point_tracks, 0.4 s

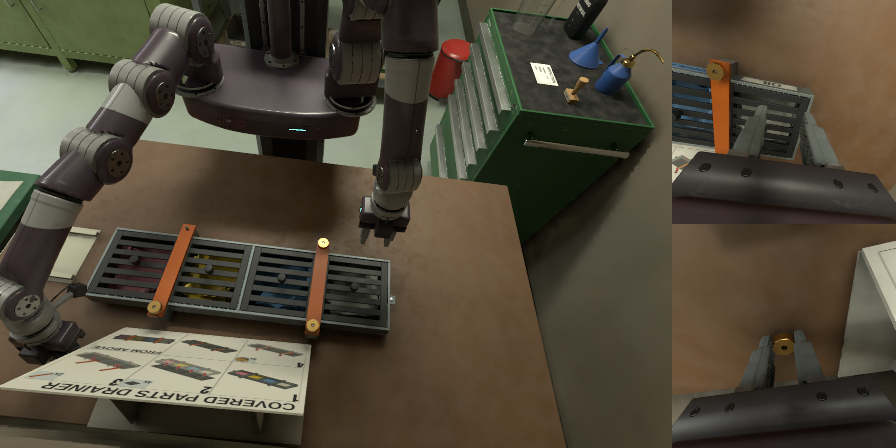R -554 283 706, -11 72 68, 99 12 3, 27. L 89 31 764, -8 53 85, 99 11 3, 42. Base. Camera 812, 8 -53 -85
0: (41.4, 329.4, 0.624)
1: (58.0, 357.3, 0.705)
2: (80.9, 359.7, 0.707)
10: (385.3, 206.8, 0.662)
11: (387.9, 238.4, 0.765)
12: (360.6, 235.4, 0.763)
base: (0.000, 0.000, 0.000)

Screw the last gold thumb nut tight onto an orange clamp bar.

0: (37.3, 326.0, 0.613)
1: (57.2, 355.0, 0.695)
2: (75.5, 356.9, 0.696)
10: (385.2, 206.7, 0.662)
11: (387.9, 238.4, 0.765)
12: (360.5, 235.4, 0.763)
